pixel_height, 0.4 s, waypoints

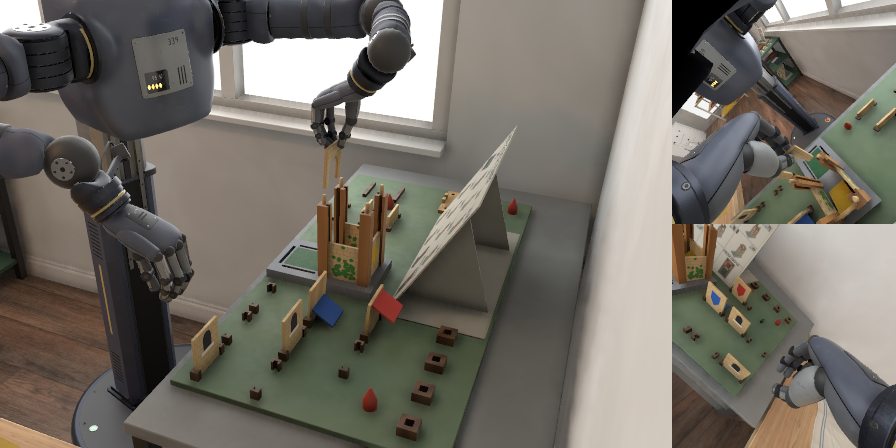R -247 570 844, 0 100 0, 98 0 -17, 17, tips 15 31 125, 21 63 125, 4 62 126, -13 63 121, -28 65 109. L 10 482 1211, -3 100 2, 83 3 -56, 1, tips 16 -39 125, 20 -56 126, 4 -54 125, -12 -50 122, -28 -51 110. Base. Camera 784, 1 48 88, 100 -2 0

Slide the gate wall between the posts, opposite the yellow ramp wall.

R163283214500500500501t500500500i500500500m500500500r500499500l500500500 L336145291501500500499t501484494i500511496m499503499r501503499l500500500
